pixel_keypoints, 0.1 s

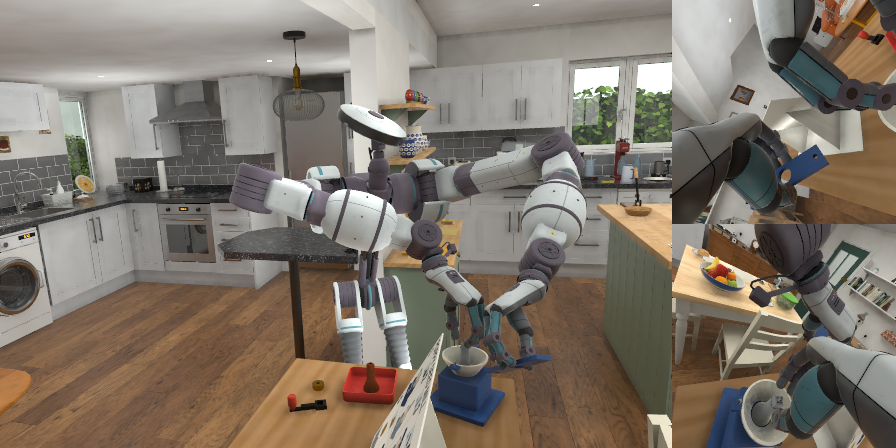R 305 268 1162, 5 99 15, 51 10 -85, 31, tips 21 32 153, 33 84 154, 9 83 154. L 361 272 974, 4 88 -46, 91 16 38, 31, tips 21 -33 154, 34 -84 154, 10 -84 155. Base. Camera 691, -5 -98 -20

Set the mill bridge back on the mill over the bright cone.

R618578498613646498627655497t500500500i500500500m500499500 L666613500684700497671699503t500483496i499508498m500508497 B500500500
